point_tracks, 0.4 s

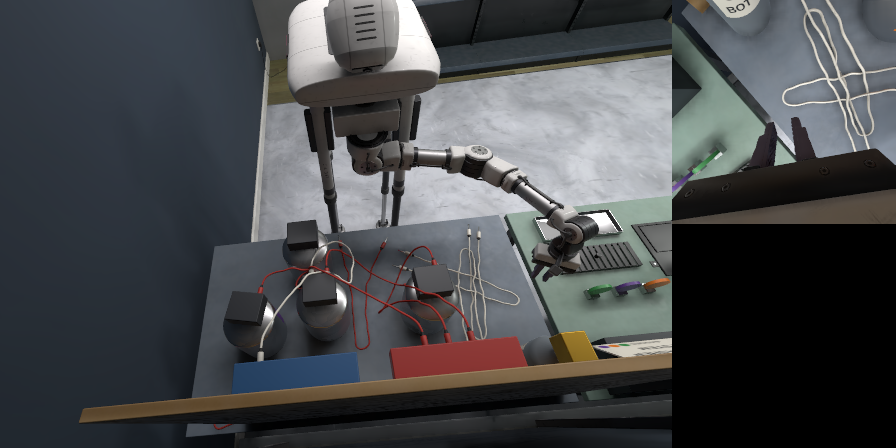R 652 165 1006, 2 67 74, -92 -27 27, 22. Base. Camera 1910, -9 -53 -84
0: (558.2, 252.2, 0.916)
1: (546.3, 276.7, 1.000)
2: (532.0, 272.6, 1.011)
base: (0.000, 0.000, 0.000)

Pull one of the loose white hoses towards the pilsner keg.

0: (543.3, 266.2, 0.994)
1: (533.5, 287.9, 1.078)
2: (520.4, 284.0, 1.089)
